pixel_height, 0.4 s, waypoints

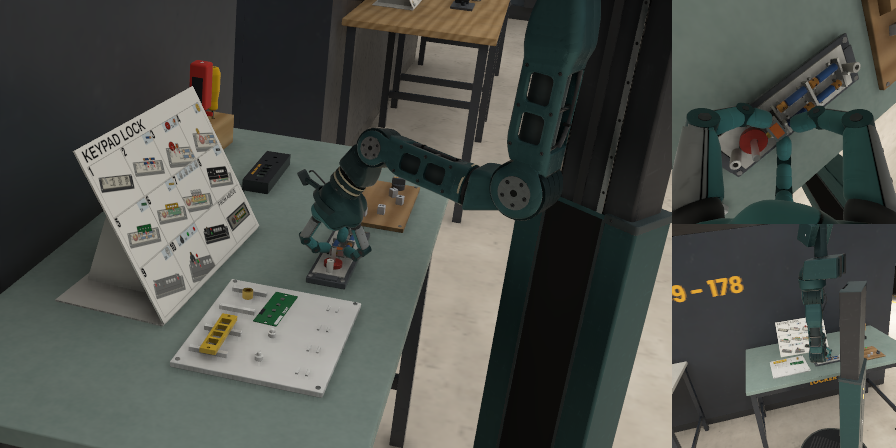R 70 712 1509, 8 92 38, 96 -18 23, 25, tips 0 -24 137, 15 8 134, -19 11 136. Base. Camera 744, 4 40 91, 100 -9 0

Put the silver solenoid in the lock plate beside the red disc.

R338252022501499500485t500503498i500500499m503496498 B500500500
